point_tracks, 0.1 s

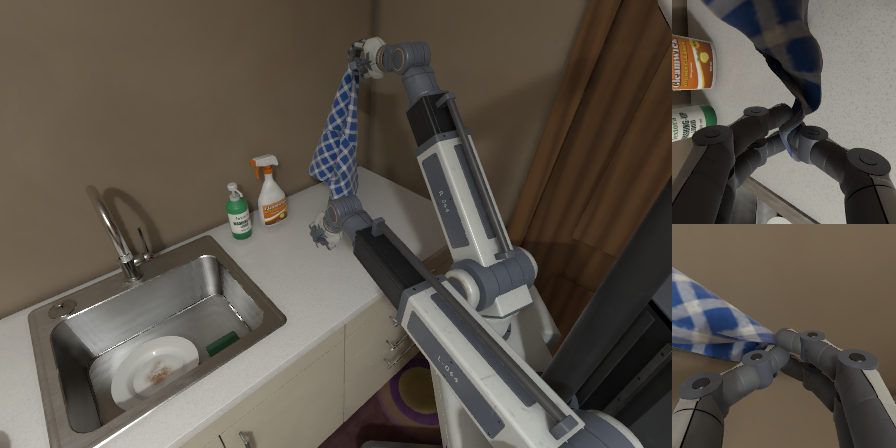R 53 -452 935, -44 -39 81, -23 -82 -52, 0, tips 0 -5 143, 12 2 145, -12 3 146. L -49 40 1017, -28 29 91, 56 82 -9, 0, tips 0 7 144, 12 -2 146, -12 -2 146. Camera 1675, -1 -80 -60
0: (378.2, 57.4, 0.838)
1: (355.1, 61.3, 0.940)
2: (353.7, 53.4, 0.929)
3: (0.000, -0.005, 0.143)
4: (0.012, 0.002, 0.145)
5: (-0.012, 0.003, 0.146)
10: (329.5, 224.9, 0.908)
11: (320.5, 239.4, 1.016)
12: (316.7, 233.8, 1.018)
13: (0.000, 0.007, 0.144)
14: (0.012, -0.002, 0.146)
15: (-0.012, -0.002, 0.146)

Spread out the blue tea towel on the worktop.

0: (395.0, 63.7, 0.851)
1: (374.4, 68.1, 0.958)
2: (372.5, 60.6, 0.948)
3: (0.000, 0.020, 0.126)
4: (0.012, -0.021, 0.132)
5: (-0.012, -0.021, 0.131)
10: (330.7, 221.1, 0.873)
11: (321.1, 237.3, 0.980)
12: (317.2, 231.6, 0.982)
13: (0.000, -0.022, 0.124)
14: (0.012, 0.023, 0.131)
15: (-0.012, 0.022, 0.131)
